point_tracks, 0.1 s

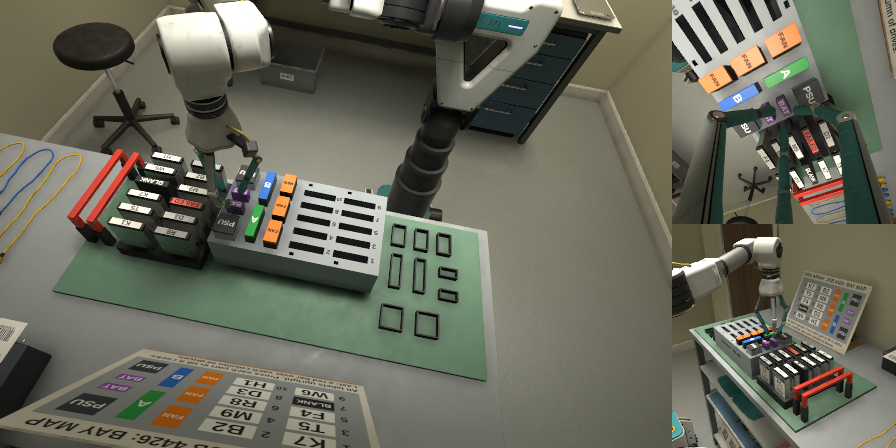R -209 -63 688, -9 55 83, -91 29 -29, 31, tips 0 -22 200, 20 11 200, -19 11 200. Base. Camera 1538, 10 -55 -83
0: (217.1, 146.5, 0.588)
1: (241.5, 187.7, 0.695)
2: (215.3, 194.5, 0.680)
3: (0.000, -0.022, 0.200)
4: (0.020, 0.011, 0.200)
5: (-0.019, 0.011, 0.200)
base: (0.000, 0.000, 0.000)

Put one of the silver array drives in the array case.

0: (170.8, 141.7, 0.584)
1: (199.2, 180.3, 0.695)
2: (177.1, 194.4, 0.671)
3: (0.000, -0.021, 0.199)
4: (0.019, 0.011, 0.200)
5: (-0.019, 0.011, 0.199)
